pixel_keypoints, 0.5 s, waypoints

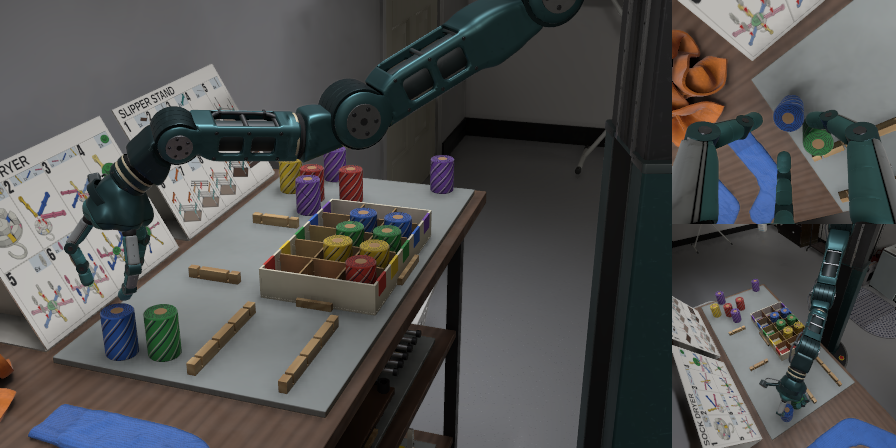R -328 82 1354, -15 92 37, 99 10 14, 59, tips 0 -37 152, 33 19 152, -33 19 153. Base. Camera 729, -2 -92 -39

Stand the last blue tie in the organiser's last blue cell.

R285482504252589503308596504t500500500i500500500m500500500 B500500500
